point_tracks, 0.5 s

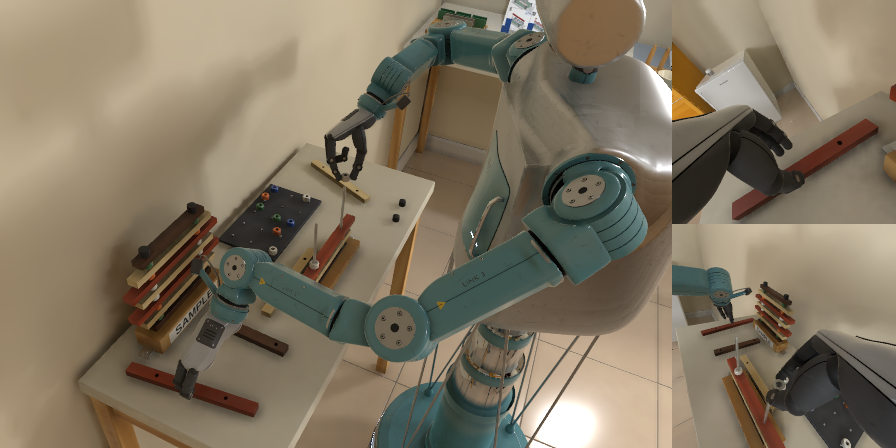R 19 -104 1162, 1 98 19, -99 5 -16, 7, tips 15 30 124, 16 60 126, 7 44 69. L -248 262 967, -29 68 67, 30 -60 74, 34, tips 15 -23 124, 21 -71 126, 4 -71 125. Camera 892, 6 -76 -65
0: (343.3, 114.7, 1.139)
1: (350.4, 173.0, 1.164)
2: (337.6, 173.5, 1.160)
3: (0.015, 0.030, 0.124)
4: (0.016, 0.060, 0.126)
5: (0.007, 0.044, 0.069)
10: (200.8, 336.1, 0.886)
11: (199.3, 361.6, 0.986)
12: (184.1, 386.3, 0.947)
13: (0.015, -0.023, 0.124)
14: (0.021, -0.071, 0.126)
15: (0.004, -0.071, 0.125)

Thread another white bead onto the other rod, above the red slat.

0: (344.0, 116.8, 1.135)
1: (349.5, 175.5, 1.159)
2: (340.0, 175.8, 1.156)
3: (0.016, 0.035, 0.123)
4: (0.016, 0.055, 0.124)
5: (0.007, 0.044, 0.066)
10: (200.8, 336.0, 0.886)
11: (199.3, 361.5, 0.986)
12: (184.1, 386.2, 0.947)
13: (0.016, -0.023, 0.124)
